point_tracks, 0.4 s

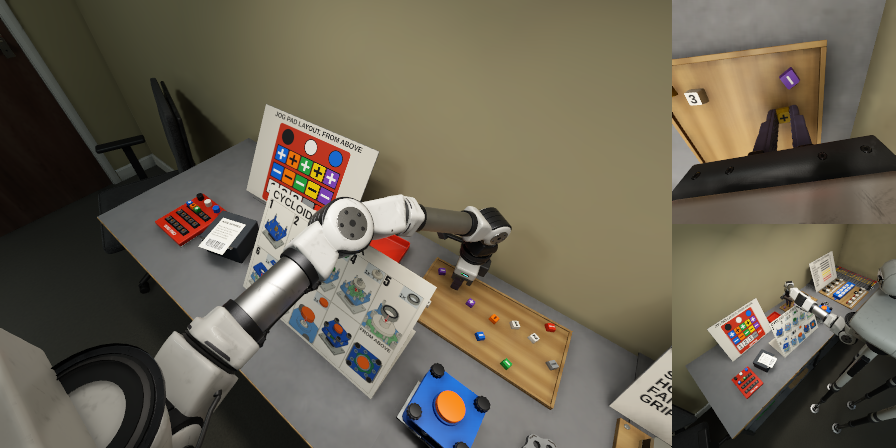R 327 156 821, -2 68 74, 51 -62 59, 17. Base. Camera 727, 2 -67 -74
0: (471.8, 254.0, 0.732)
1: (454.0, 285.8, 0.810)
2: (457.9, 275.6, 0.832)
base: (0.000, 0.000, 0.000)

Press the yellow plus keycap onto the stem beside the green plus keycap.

0: (468.7, 235.7, 0.696)
1: (450.8, 269.7, 0.775)
2: (454.1, 261.7, 0.793)
